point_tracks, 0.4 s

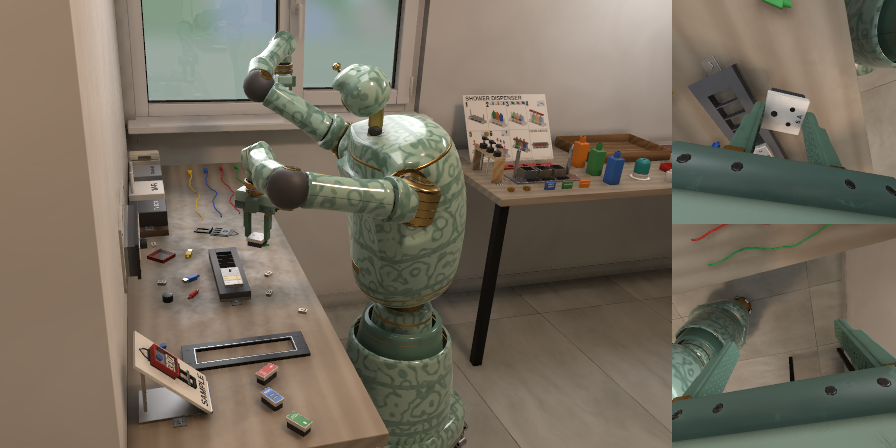R -185 -388 2098, -5 92 40, -29 -40 87, 110. L -210 26 1660, -6 91 40, 94 19 -27, 44. Base. Camera 789, 5 -92 -40
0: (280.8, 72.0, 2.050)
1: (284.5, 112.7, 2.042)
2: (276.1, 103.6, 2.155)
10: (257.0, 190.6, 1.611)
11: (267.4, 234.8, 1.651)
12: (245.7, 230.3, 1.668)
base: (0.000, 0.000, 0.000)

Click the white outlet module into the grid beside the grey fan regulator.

0: (280.8, 72.0, 2.050)
1: (284.5, 112.7, 2.041)
2: (276.1, 103.6, 2.155)
10: (230.4, 199.1, 1.558)
11: (241.4, 242.0, 1.612)
12: (219.6, 242.8, 1.599)
